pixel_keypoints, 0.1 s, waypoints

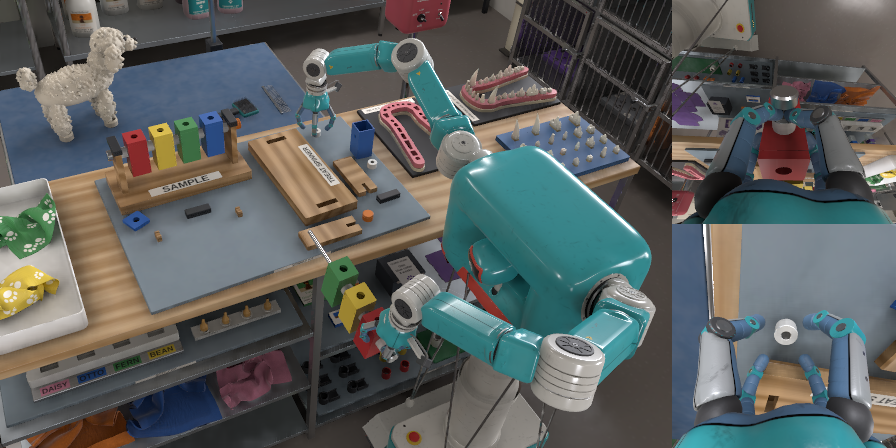R -64 -299 2071, -5 72 69, -4 69 -73, 57, tips 0 -36 123, 35 0 123, 0 35 123, -36 0 123. L 103 248 1395, -20 53 82, -25 78 -57, 36, tips 0 10 121, 10 0 123, 0 -40 122, -40 0 122. Base. Camera 1256, 6 -72 -69

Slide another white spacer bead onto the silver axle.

R481305501479345499479364503t500504500i496500500m500495500r505500500 L565642499547690502550664496t502478484i462508462m509541478r542504477 B500500500
